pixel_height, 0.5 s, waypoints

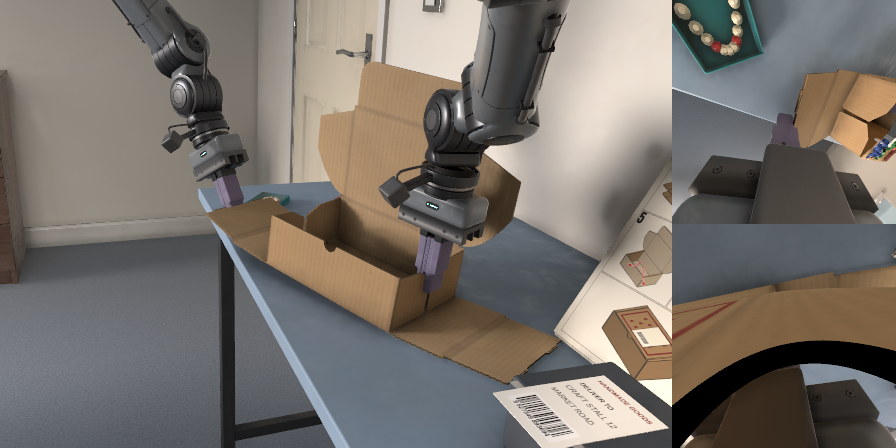R 135 329 735, -7 100 7, 73 9 -68, 2. L -150 339 996, 37 86 -34, 64 -50 -58, 0. Base. Camera 382, 2 33 94, 100 -5 0

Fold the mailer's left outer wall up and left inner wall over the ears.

R424279051492500492498 L239201063500500500501 B500500500
